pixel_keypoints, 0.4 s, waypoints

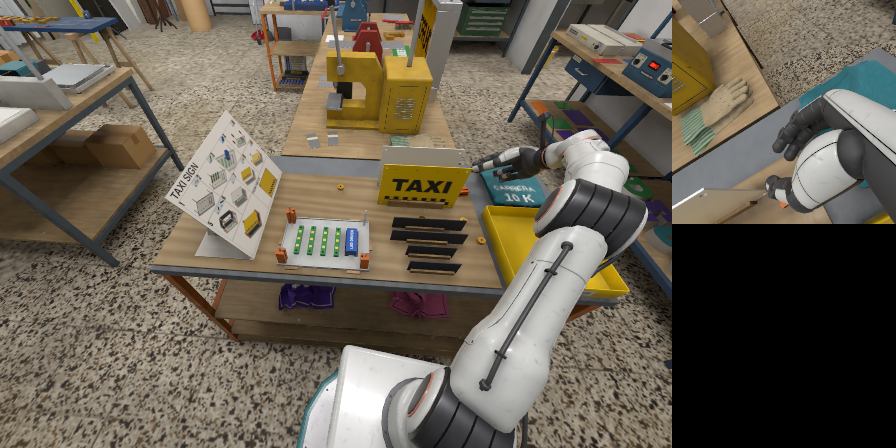R 506 -202 921, -74 17 65, 59 -29 75, 33, tips 21 39 176, 33 94 178, 9 93 178, -14 57 94, -30 56 85. Base. Head 11 51. Camera 709, 0 -63 -78

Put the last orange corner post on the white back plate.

R672393506635426510635418500t501500500i500499500m500500500r500500500l500500500 B500500500
